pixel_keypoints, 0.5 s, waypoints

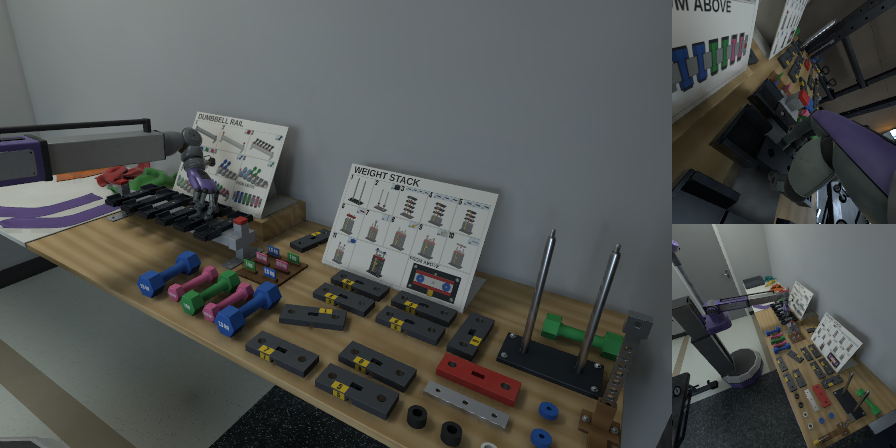R -396 -30 1324, -20 96 18, 77 26 -58, 29, tips 14 24 122, 24 67 123, 6 69 123, -8 29 64, -17 31 56. Base. Camera 630, 2 -91 -41

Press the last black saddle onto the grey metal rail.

R375435505366490501373494508t503524492i499486496m500487495r500500499l501500501 B500500500
